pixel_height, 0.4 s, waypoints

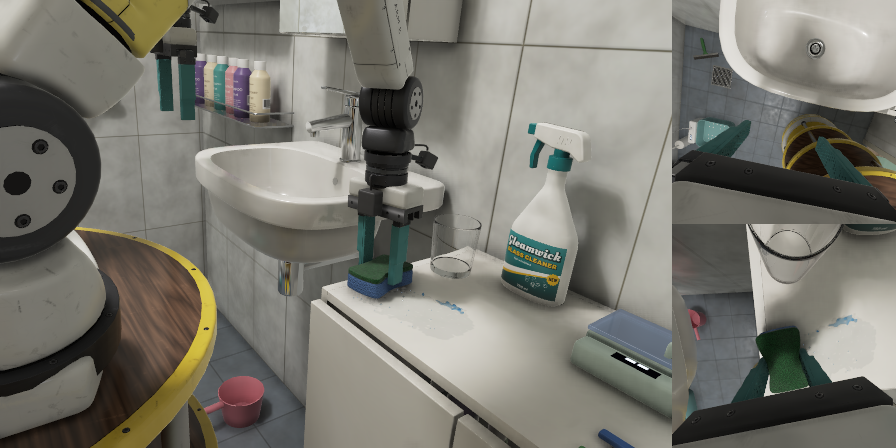R 91 330 704, 3 100 -3, 71 -4 -70, 50. L -295 130 943, 0 100 0, 58 0 -82, 110. Camera 359, 2 34 94, 100 -6 0

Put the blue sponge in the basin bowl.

R385272024496500495499
